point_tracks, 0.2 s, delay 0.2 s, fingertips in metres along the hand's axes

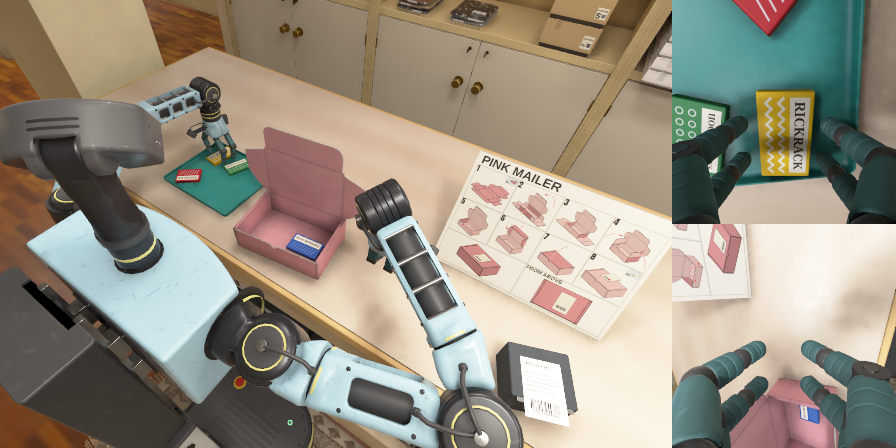R 118 49 745, 22 34 92, -52 84 -19, 29, tips 18 -23 131, 19 23 131, -19 23 131, -19 -23 131. L -387 -242 1232, -2 66 75, -73 -52 44, 62, tips 18 39 131, 19 -39 131, -19 -39 131, -19 39 131. Base. Camera 1701, 2 -66 -75
0: (387.9, 228.0, 0.635)
1: (398.9, 236.9, 0.750)
2: (387.1, 257.5, 0.741)
3 thumb: (0.018, -0.023, 0.131)
4 index: (0.019, 0.023, 0.131)
5 middle: (-0.019, 0.023, 0.131)
6 ring: (-0.019, -0.023, 0.131)
10: (212.0, 120.2, 1.142)
11: (213.2, 146.0, 1.250)
12: (227.6, 156.6, 1.214)
13 thumb: (0.018, 0.039, 0.131)
14 index: (0.019, -0.039, 0.131)
15 middle: (-0.019, -0.039, 0.131)
16 ring: (-0.019, 0.039, 0.131)
base: (0.000, 0.000, 0.000)

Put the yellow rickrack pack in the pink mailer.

0: (387.8, 227.9, 0.635)
1: (398.9, 236.8, 0.750)
2: (386.9, 257.6, 0.740)
10: (212.6, 122.0, 1.147)
11: (214.0, 147.7, 1.254)
12: (227.9, 158.0, 1.219)
13 thumb: (0.018, 0.036, 0.131)
14 index: (0.019, -0.036, 0.131)
15 middle: (-0.019, -0.036, 0.131)
16 ring: (-0.019, 0.036, 0.131)
